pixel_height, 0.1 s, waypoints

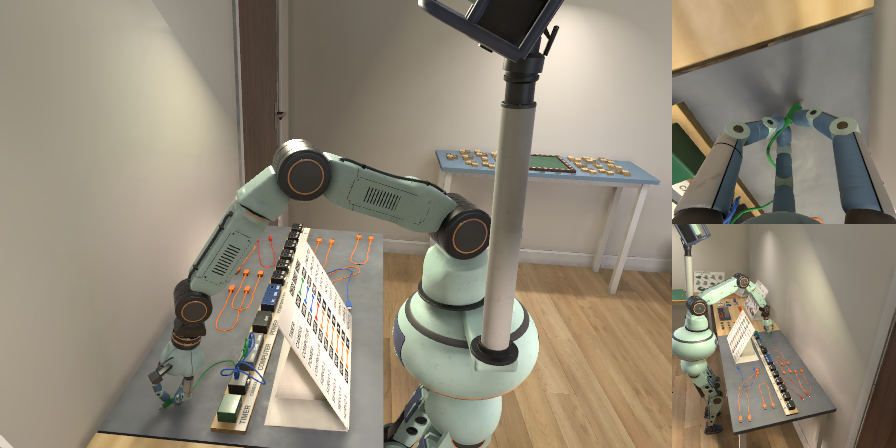R -322 814 851, -21 98 -4, -62 -10 78, 8, tips 0 -8 146, 17 10 145, -8 4 146. Base. Camera 843, 2 41 91, 100 -4 0

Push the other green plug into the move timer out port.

R175395032500500498492t500505497i496498499m506496497 B500500500
